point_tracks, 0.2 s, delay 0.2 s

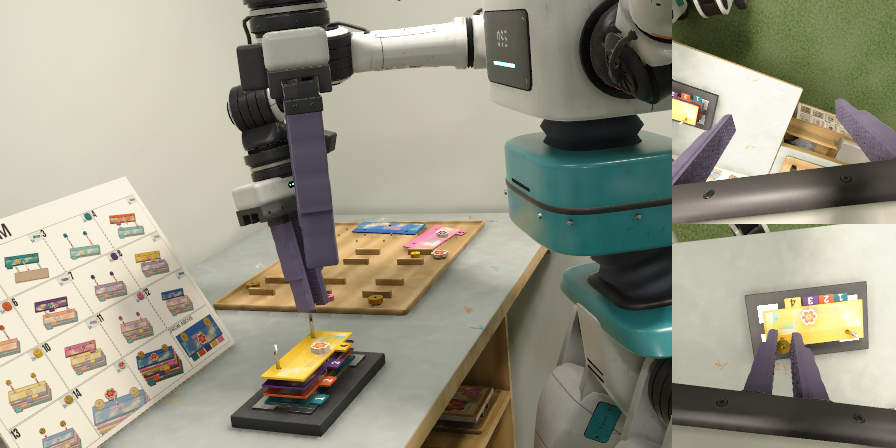R -32 98 1119, 26 96 11, -62 25 -74, 17. L -17 5 726, 11 97 23, 8 22 -97, 128. Base. Camera 462, -11 -97 -23
0: (285.8, 209.4, 1.106)
1: (319.6, 293.6, 1.133)
2: (301.3, 302.7, 1.105)
10: (297.1, 86.0, 0.698)
11: (320.5, 251.2, 0.654)
12: (310.2, 210.3, 0.798)
base: (0.000, 0.000, 0.000)

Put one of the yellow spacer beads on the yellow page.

0: (285.9, 212.5, 1.108)
1: (318.3, 297.2, 1.133)
2: (302.5, 305.0, 1.109)
10: (297.2, 85.9, 0.698)
11: (320.5, 251.1, 0.654)
12: (310.2, 210.2, 0.798)
